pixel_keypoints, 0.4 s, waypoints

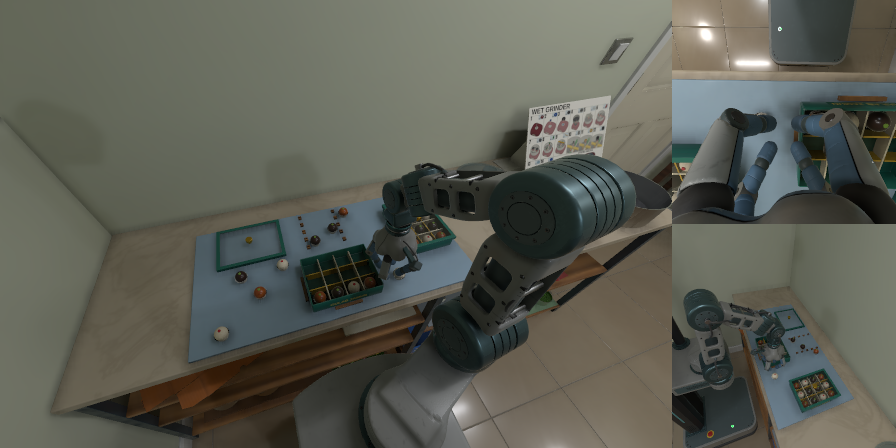R 149 121 745, 3 70 71, -89 -31 34, 34, tips 0 -27 157, 27 0 157, 0 26 157, -26 0 157. Base. Camera 705, 0 -69 -73

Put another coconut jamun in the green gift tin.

R573520525574566524554554525t500500500i501500500m500501500r499500500 B500500500
